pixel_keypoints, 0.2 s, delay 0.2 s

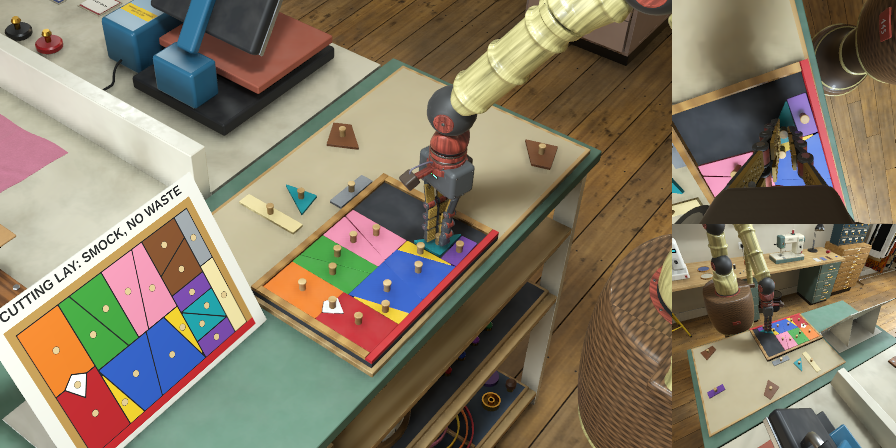R 189 15 1845, 0 72 69, 58 56 -59, 12. Base. Camera 1354, -1 -72 -69

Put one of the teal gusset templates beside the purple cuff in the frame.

R608441501600511499607519503 B500500500
